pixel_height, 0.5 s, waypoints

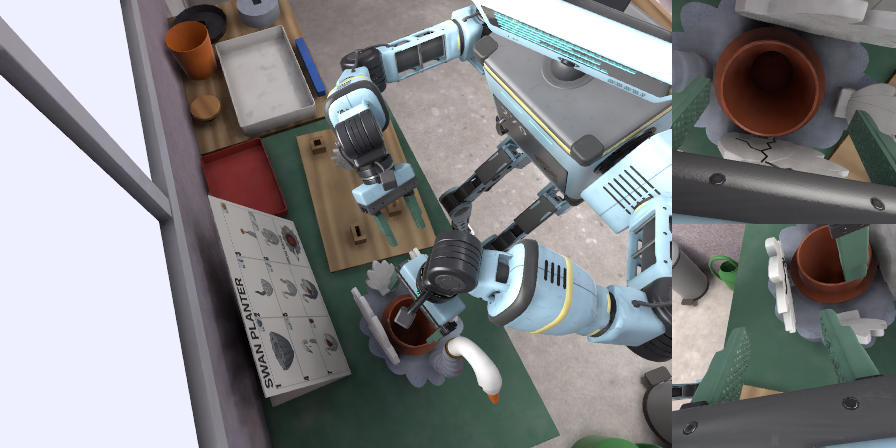R 99 722 311, 41 66 -63, -84 0 -55, 56. L 107 759 164, -17 98 -12, -54 1 84, 110. Base. Camera 992, -5 91 41, 100 5 0

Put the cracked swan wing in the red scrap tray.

R405230270 L411321165501500500500
